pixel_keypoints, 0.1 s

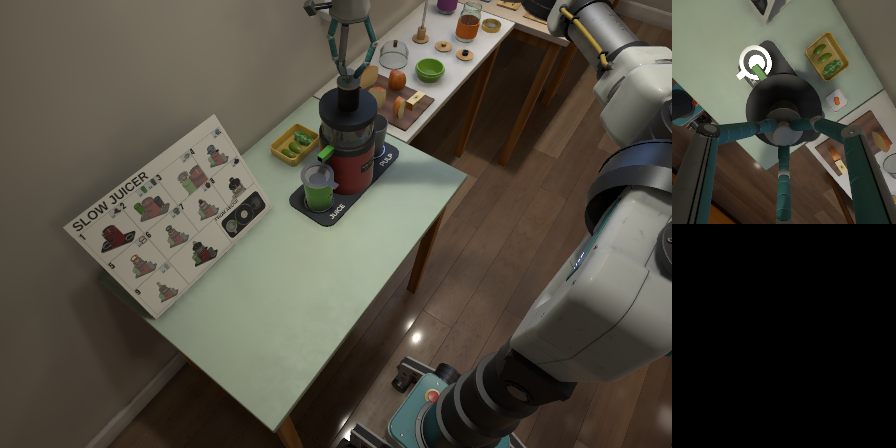R 28 -345 1006, 0 57 82, 27 -79 55, 20, tips 0 -16 199, 13 7 199, -15 9 199. Base. Camera 990, 0 -57 -82

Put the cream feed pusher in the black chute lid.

R512205501509286499514268503t500500500i501500500m499500500 B500500500
